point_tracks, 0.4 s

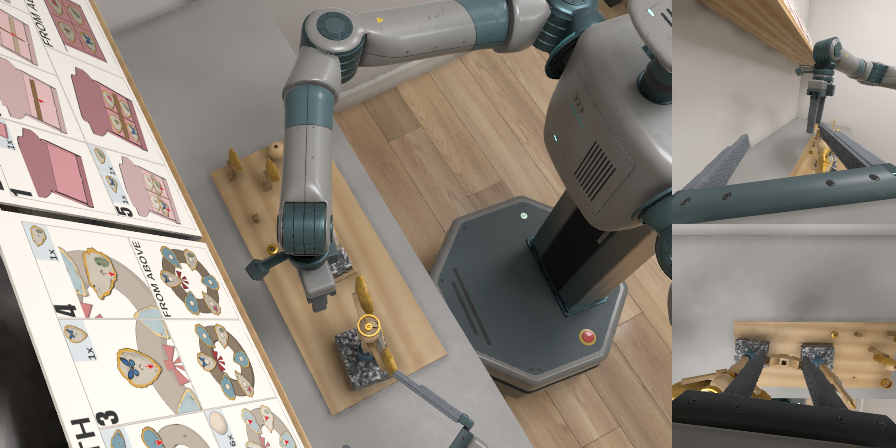R -41 110 1229, 1 40 92, -33 -86 38, 65. L 61 296 1086, -79 -53 31, 58 -81 8, 128. Base. Camera 1404, -1 -39 -92
0: (308.4, 261.7, 1.119)
1: (319.2, 307.6, 1.213)
2: (303.8, 264.1, 1.245)
10: (438.7, 463.0, 1.049)
11: (401.5, 374.2, 1.092)
12: (346.8, 453.6, 1.080)
base: (0.000, 0.000, 0.000)

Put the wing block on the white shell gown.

0: (310.9, 193.2, 1.102)
1: (323.2, 241.1, 1.199)
2: (304.6, 205.4, 1.226)
10: (438.7, 462.9, 1.049)
11: (401.5, 374.1, 1.092)
12: (346.8, 453.6, 1.080)
